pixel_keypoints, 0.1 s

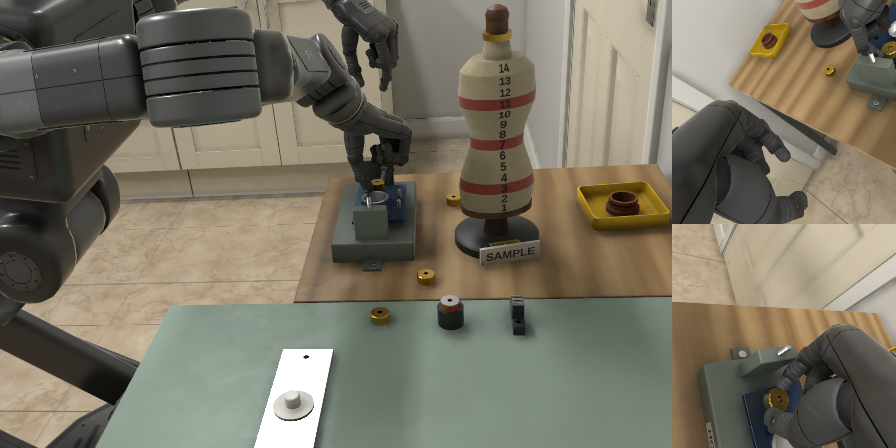R 59 -64 1060, 10 87 48, 75 -38 54, 7, tips 14 31 124, 15 63 125, 7 44 67, -9 40 59, -21 40 54. L 58 -236 1206, 10 87 48, -80 -22 56, 18, tips 15 -24 125, 16 -70 126, 6 -44 74, -10 -41 66, -22 -39 60. Base. Camera 518, -10 -87 -48

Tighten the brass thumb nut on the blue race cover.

R533316500532435505546431495t501510497i502492497m500500497r500501498l500501499 L528177500526284499543288501t500500500i500500500m500500500r500500500l500500500 B500500500
